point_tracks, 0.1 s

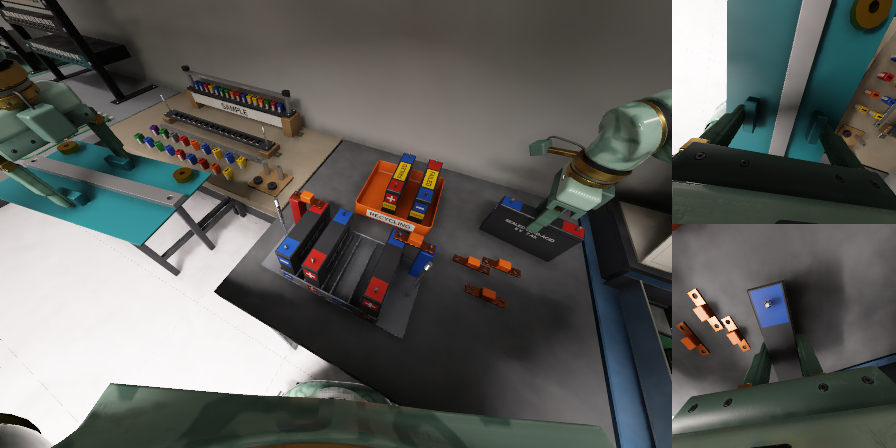R 424 -8 475, -1 60 80, 61 -63 48, 34. L -396 -79 366, 0 60 80, 31 -76 57, 99. Base. Head 4 53. Camera 453, 0 -60 -80
0: (586.2, 175.5, 0.379)
1: (532.8, 227.3, 0.462)
2: (537.4, 211.5, 0.488)
10: (7.4, 98.2, 0.270)
11: (124.1, 153.5, 0.400)
12: (56.1, 200.5, 0.332)
base: (0.000, 0.000, 0.000)
head: (0.068, 0.925)

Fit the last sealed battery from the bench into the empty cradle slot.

0: (591.1, 171.3, 0.371)
1: (537.2, 219.8, 0.462)
2: (539.0, 213.4, 0.472)
10: (5.4, 96.9, 0.269)
11: (120.8, 154.3, 0.396)
12: (58.3, 197.6, 0.334)
